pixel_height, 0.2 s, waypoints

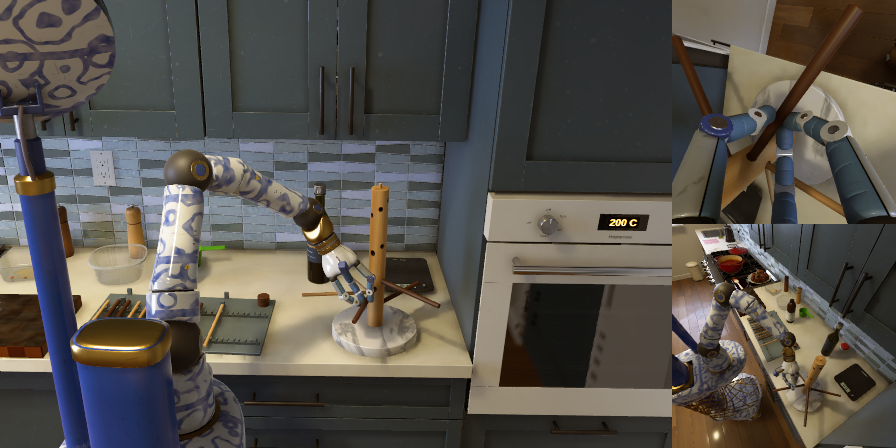R 76 762 1356, 54 83 -17, -79 56 25, 6, tips 0 -18 147, 4 5 145, -8 5 144. Base. Camera 906, 1 38 92, 100 -1 0

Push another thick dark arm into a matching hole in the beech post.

R354294149509536517494t500510495i491492493m507495496 B500500500
